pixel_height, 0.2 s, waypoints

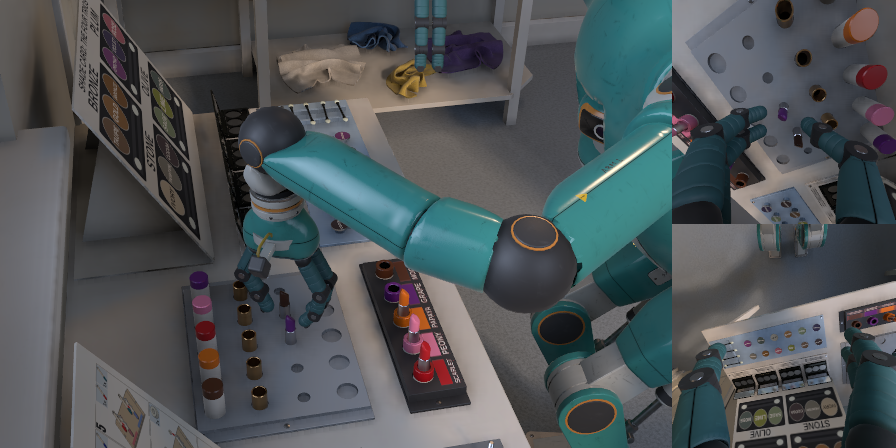R 126 561 1183, 0 100 0, 0 0 -100, 126, tips 0 -75 146, 12 74 147, -12 74 147. L -56 753 835, 4 100 -1, -94 4 33, 37, tips 0 28 146, 12 -27 147, -12 -27 146. Camera 816, 0 60 80, 100 0 0

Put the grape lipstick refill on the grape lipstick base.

R424035256 L286319040500500500491t500495500i500505500m500503500
